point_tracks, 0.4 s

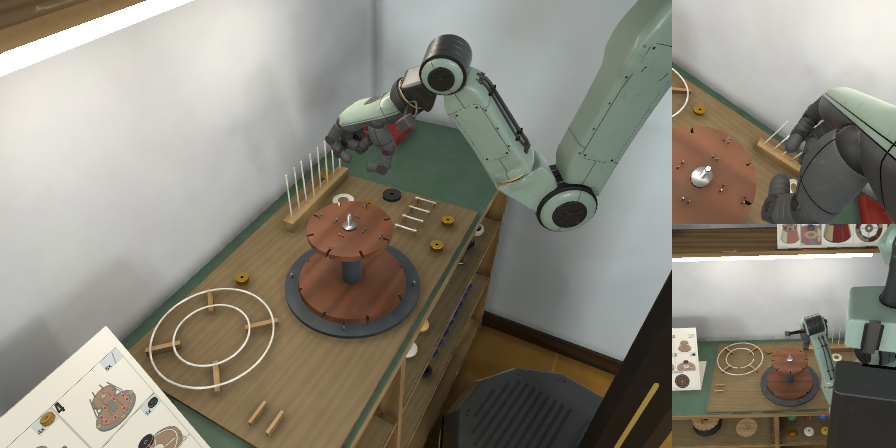R 44 -109 943, -4 73 68, -85 -38 37, 18, tips 23 31 129, 23 82 130, 8 53 90, -13 49 80. Base. Camera 779, -5 -77 -63
0: (363.0, 109.4, 0.862)
1: (366.8, 168.9, 0.936)
2: (349.7, 162.2, 0.950)
3: (0.023, 0.031, 0.129)
4: (0.023, 0.082, 0.130)
5: (0.008, 0.053, 0.090)
6: (-0.013, 0.049, 0.080)
base: (0.000, 0.000, 0.000)

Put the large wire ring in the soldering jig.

0: (363.4, 109.1, 0.863)
1: (367.2, 168.6, 0.937)
2: (350.0, 161.9, 0.951)
4: (0.023, 0.083, 0.130)
base: (0.000, 0.000, 0.129)
